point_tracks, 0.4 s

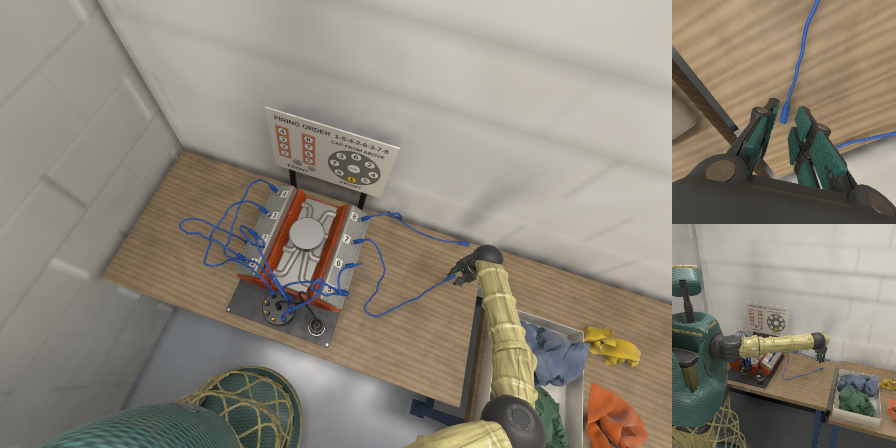R 453 194 1232, -6 38 92, -45 -84 31, 24. Base. Camera 1303, 6 -40 -91
0: (470.7, 266.7, 1.121)
1: (460.0, 280.3, 1.225)
2: (453.3, 269.8, 1.238)
base: (0.000, 0.000, 0.000)

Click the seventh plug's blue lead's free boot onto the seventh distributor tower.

0: (467.1, 268.5, 1.158)
1: (457.7, 281.6, 1.261)
2: (449.7, 272.4, 1.274)
